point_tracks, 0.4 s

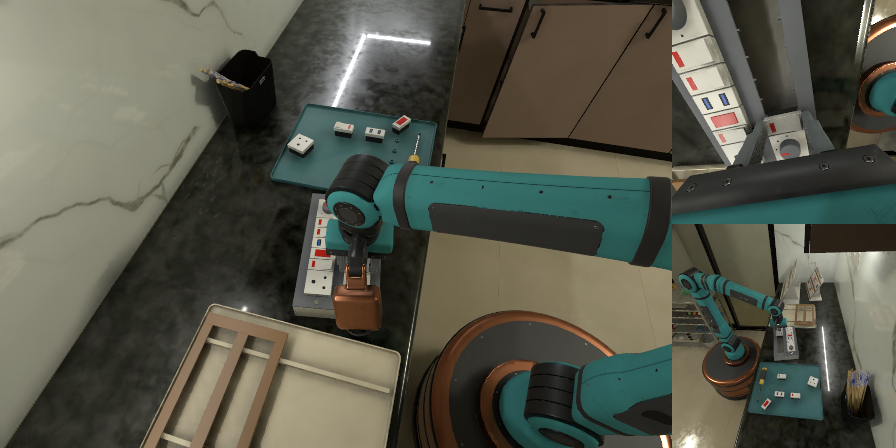R 42 81 706, 3 57 82, 99 7 -8, 49. Base. Camera 692, -3 -57 -82
0: (358.7, 230.7, 0.608)
1: (339.2, 263.6, 0.709)
2: (375.0, 266.5, 0.704)
base: (0.000, 0.000, 0.000)

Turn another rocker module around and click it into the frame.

0: (358.7, 231.0, 0.608)
1: (336.0, 263.5, 0.710)
2: (378.5, 267.0, 0.703)
